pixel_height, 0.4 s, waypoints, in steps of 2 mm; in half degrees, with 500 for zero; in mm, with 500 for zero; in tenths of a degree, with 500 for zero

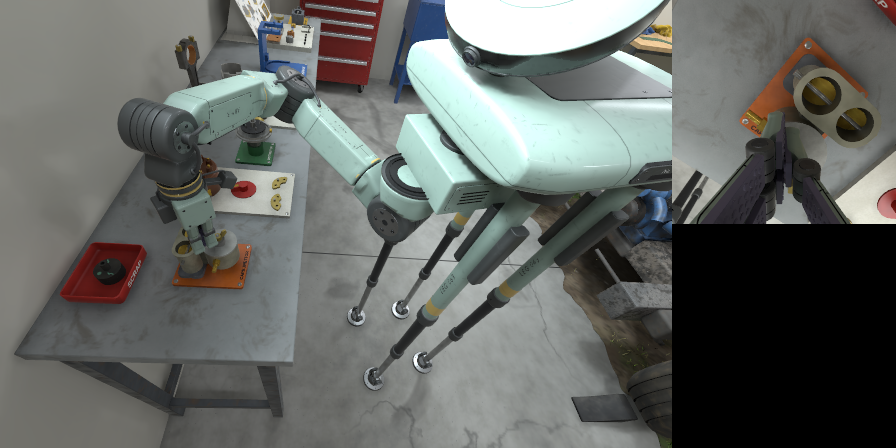R -200 493 342, 0 100 0, -64 0 77, 0. Base. Camera 1500, 9 77 64, 99 -11 0

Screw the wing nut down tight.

R201241504500500500526 B499500500
